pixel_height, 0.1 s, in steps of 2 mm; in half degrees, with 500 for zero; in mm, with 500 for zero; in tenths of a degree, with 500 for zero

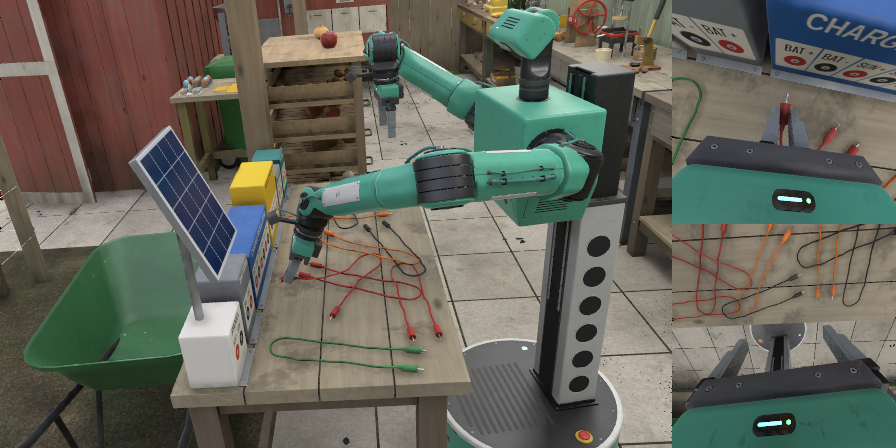R 107 439 1493, 0 100 0, -12 0 99, 110. L -167 699 1171, -43 90 0, -1 0 100, 13. Base. Camera 1610, -3 44 90, 100 8 0

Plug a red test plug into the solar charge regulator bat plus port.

R386126585 L281276455499501500487
